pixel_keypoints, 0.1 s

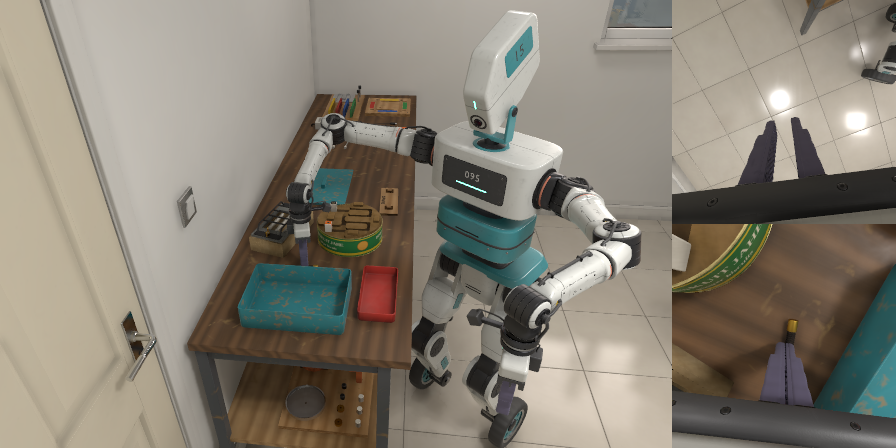R -104 126 1648, 3 85 53, 12 52 -84, 0. L 341 361 1014, 3 84 54, 39 -51 77, 21. Base. Camera 1025, -3 -84 -54

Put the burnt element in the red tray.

R464506498466544507468559490 L674702500666751500663775500 B500500500
